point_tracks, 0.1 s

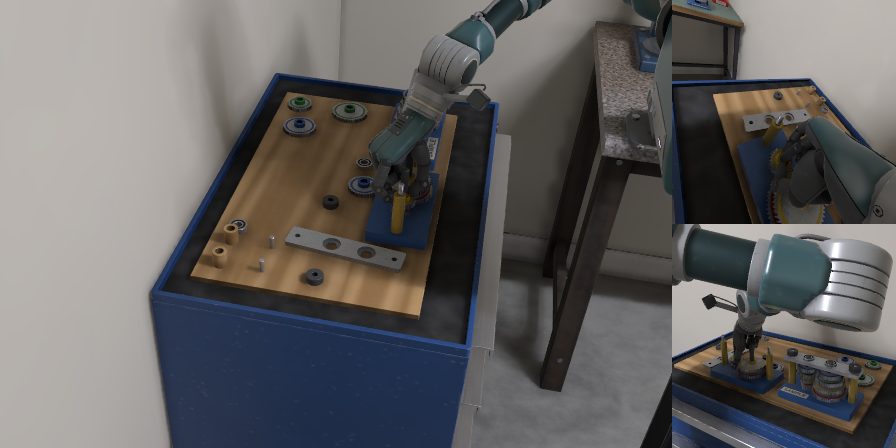R 103 -39 1295, 8 88 47, -88 28 -37, 7, tips 18 31 107, 18 61 109, 6 45 62, -10 43 56, -22 41 51. Base. Camera 831, 3 -78 -62
0: (397.2, 127.3, 1.238)
1: (408.2, 196.1, 1.300)
2: (393.3, 200.8, 1.290)
3: (0.018, 0.031, 0.107)
4: (0.018, 0.061, 0.109)
5: (0.006, 0.045, 0.062)
6: (-0.010, 0.043, 0.056)
7: (-0.022, 0.041, 0.051)
base: (0.000, 0.000, 0.000)

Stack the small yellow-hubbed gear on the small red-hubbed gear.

0: (397.3, 126.9, 1.238)
1: (408.3, 195.7, 1.300)
2: (393.4, 200.5, 1.289)
3: (0.018, 0.030, 0.107)
4: (0.018, 0.062, 0.109)
5: (0.006, 0.045, 0.063)
6: (-0.010, 0.043, 0.055)
7: (-0.021, 0.041, 0.052)
